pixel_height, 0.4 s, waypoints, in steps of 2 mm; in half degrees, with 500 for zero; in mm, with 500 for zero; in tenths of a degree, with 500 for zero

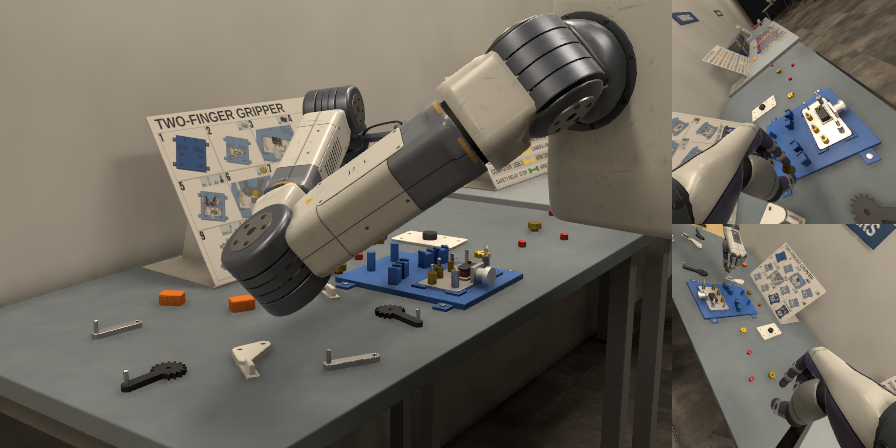R 516 197 1612, 0 100 0, -99 0 16, 8, tips 15 30 125, 15 64 126, 6 44 74, -10 40 66, -21 39 59. L 61 336 1307, 0 100 0, -51 0 -86, 4, tips 15 -32 124, 16 -58 126, 7 -44 71, -10 -41 62, -22 -39 57. Base. Camera 1233, 0 24 97, 100 2 0

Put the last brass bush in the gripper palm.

R620113518500500500501t500500500i500500500m500500500r500500500l500500500 L436223449500565500497t500496500i500504499m500500500r500500500l500500500
